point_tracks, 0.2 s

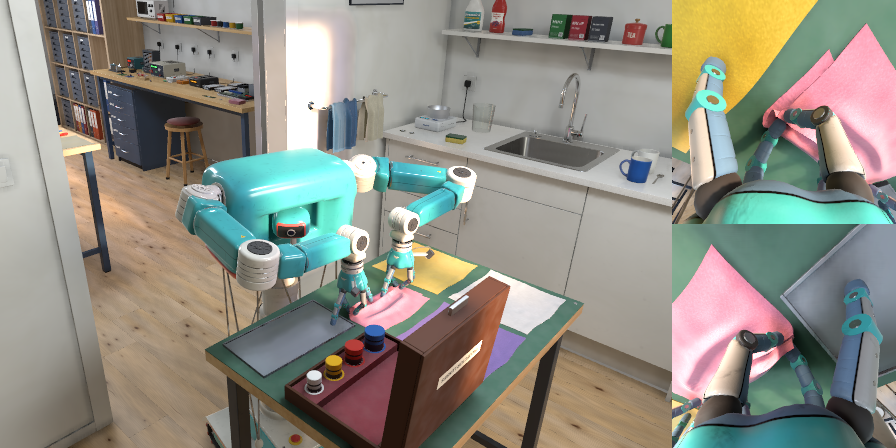R 45 239 1498, 2 93 37, -75 -24 62, 4, tips 0 -10 122, 80 0 120, 0 8 120, -79 0 120. L 189 187 1645, -3 92 40, 75 28 -60, 2, tips 0 9 120, 78 0 121, 0 -6 119, -77 0 121. Base. Camera 847, 2 -91 -41
0: (351.2, 270.6, 1.453)
1: (354.8, 310.9, 1.491)
2: (348.2, 308.0, 1.506)
3: (0.000, -0.010, 0.122)
4: (0.080, 0.000, 0.120)
5: (0.000, 0.008, 0.120)
6: (-0.079, 0.000, 0.120)
10: (400.3, 249.1, 1.597)
11: (400.2, 285.8, 1.638)
12: (394.4, 283.3, 1.651)
13: (0.000, 0.009, 0.120)
14: (0.078, 0.000, 0.121)
15: (0.000, -0.006, 0.119)
16: (-0.077, 0.000, 0.121)
base: (0.000, 0.000, 0.000)

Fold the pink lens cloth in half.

0: (351.5, 270.7, 1.452)
1: (358.8, 312.7, 1.482)
2: (343.6, 305.7, 1.515)
3: (0.000, -0.025, 0.124)
4: (0.095, 0.000, 0.110)
5: (0.000, 0.026, 0.123)
6: (-0.093, 0.000, 0.110)
10: (400.1, 249.5, 1.597)
11: (399.9, 286.0, 1.640)
12: (394.4, 283.7, 1.652)
13: (0.000, 0.006, 0.119)
14: (0.076, 0.000, 0.122)
15: (0.000, -0.004, 0.118)
16: (-0.076, 0.000, 0.122)
